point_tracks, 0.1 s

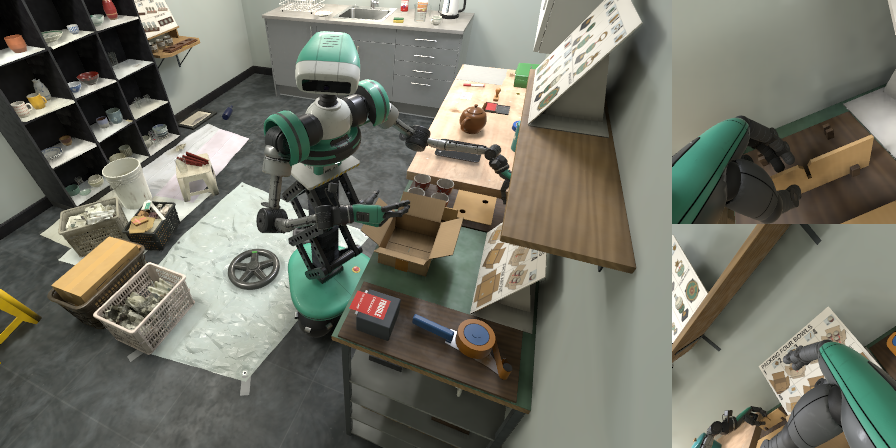R 173 -80 1185, 70 -45 56, 71 38 -58, 96, tips 15 -12 123, 23 106 124, 6 106 125, -10 40 67, -21 39 60. L 728 -91 1573, -4 93 38, -92 -18 36, 22, tips 15 -29 124, 24 -66 125, 6 -65 125, -10 -40 65, -21 -39 59. Base. Camera 1930, -4 -74 -67
0: (365.2, 214.3, 1.118)
1: (375.7, 191.4, 1.219)
2: (405.3, 204.1, 1.151)
3: (0.015, -0.012, 0.123)
4: (0.023, 0.106, 0.124)
5: (0.006, 0.106, 0.125)
6: (-0.010, 0.040, 0.067)
7: (-0.021, 0.039, 0.060)
10: (515.5, 173.2, 1.528)
11: (503.9, 200.4, 1.581)
12: (514.7, 202.0, 1.566)
13: (0.015, -0.029, 0.124)
14: (0.024, -0.066, 0.125)
15: (0.006, -0.065, 0.125)
16: (-0.010, -0.040, 0.065)
17: (-0.021, -0.039, 0.059)
base: (0.000, 0.000, 0.000)

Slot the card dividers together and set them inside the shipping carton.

0: (364.7, 214.6, 1.117)
1: (375.5, 191.8, 1.218)
2: (404.9, 204.6, 1.150)
7: (-0.021, 0.038, 0.060)
10: (515.6, 173.3, 1.528)
11: (504.3, 200.5, 1.580)
12: (514.4, 202.0, 1.566)
13: (0.015, -0.030, 0.124)
14: (0.024, -0.065, 0.126)
15: (0.006, -0.064, 0.125)
16: (-0.010, -0.040, 0.066)
